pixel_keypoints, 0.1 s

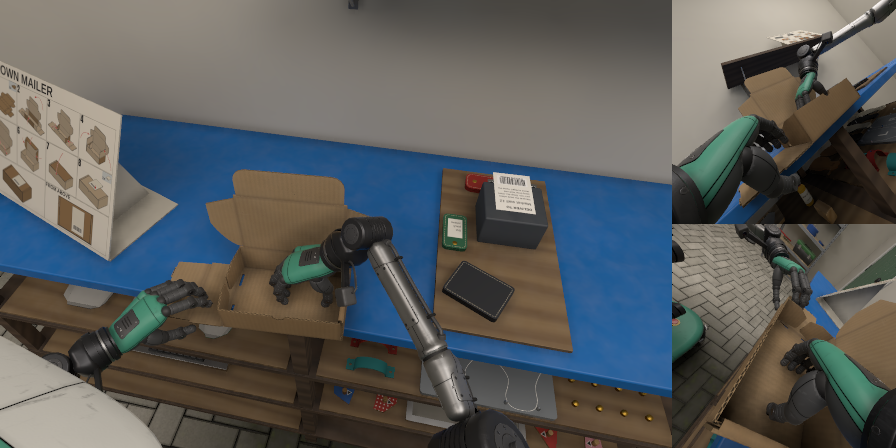R -59 140 809, -1 65 76, -99 -12 9, 60, tips 14 8 124, 21 83 125, 4 83 125, -13 84 121, -28 87 109. L -254 166 793, 61 7 79, -49 82 30, 50, tips 15 -14 124, 21 -79 126, 4 -79 125, -12 -80 122, -27 -82 109. Base. Camera 1513, 0 -67 -74

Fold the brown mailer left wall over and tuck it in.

R465561515488621513450614512t501503500i500500500m500500500r500500500l500499500 L301614511356627509370587511t500500500i500500500m500500500r500500500l500500500 B500500500
